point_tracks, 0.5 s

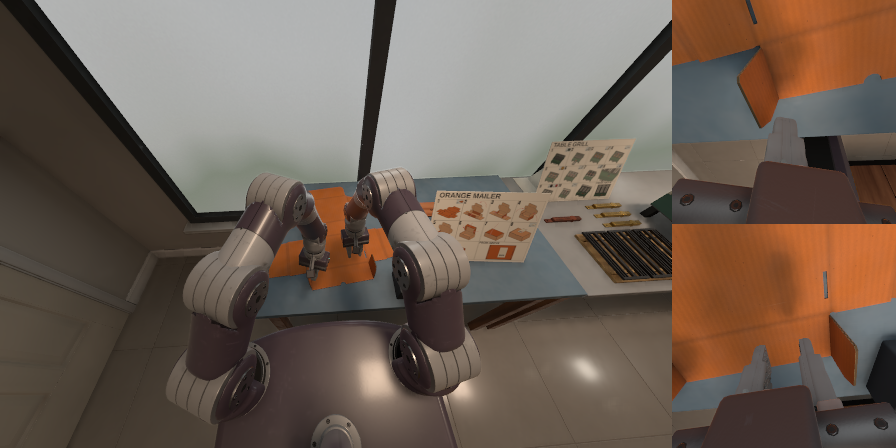R 72 112 879, 4 69 72, 98 -15 9, 30. L -79 188 816, -7 75 66, 97 21 -14, 0. Base. Camera 859, 0 -60 -80
0: (353.9, 231.5, 0.792)
1: (347.0, 252.7, 0.877)
2: (359.5, 250.6, 0.881)
10: (313.5, 253.1, 0.737)
11: (316.0, 275.4, 0.815)
12: (310.7, 274.1, 0.817)
base: (0.000, 0.000, 0.000)

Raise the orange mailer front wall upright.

0: (358.8, 225.5, 0.850)
1: (345.9, 244.9, 0.938)
2: (367.4, 241.1, 0.949)
10: (309.6, 265.8, 0.729)
11: (310.7, 289.4, 0.800)
12: (307.7, 285.4, 0.811)
